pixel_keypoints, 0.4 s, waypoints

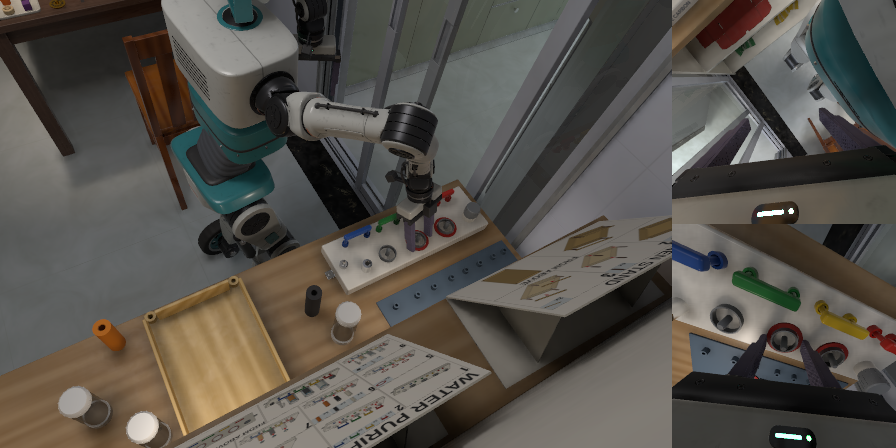R 233 42 1311, 13 70 71, 72 -56 42, 63. L -79 -381 1330, -8 52 85, -99 1 -10, 128. Base. Camera 1164, 9 -52 -85

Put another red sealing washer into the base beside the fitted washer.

R582475500570536498593507502 L473246500
